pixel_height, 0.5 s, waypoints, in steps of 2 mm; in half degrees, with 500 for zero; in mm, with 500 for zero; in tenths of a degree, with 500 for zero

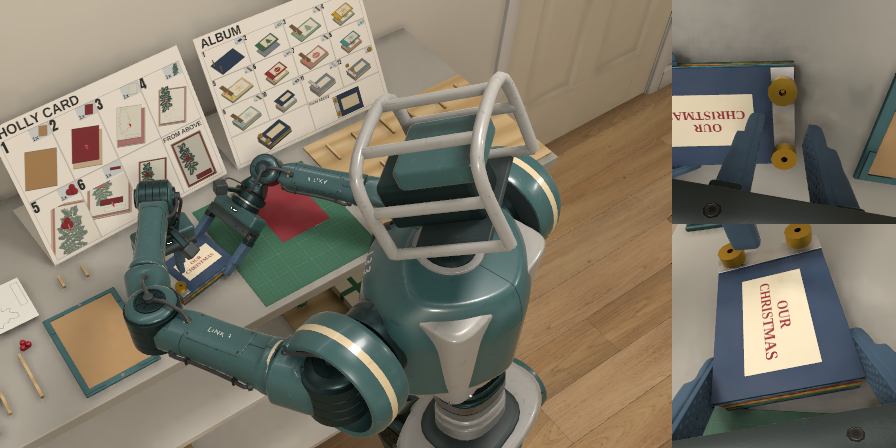R -240 1451 1184, -55 59 -59, -73 0 68, 95. L -307 1401 1106, 0 100 0, -85 0 -53, 32. Base. Camera 2287, 1 75 66, 100 -1 0

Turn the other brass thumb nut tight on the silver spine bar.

R210255418500500500490 L158261443500464500500 B500500500
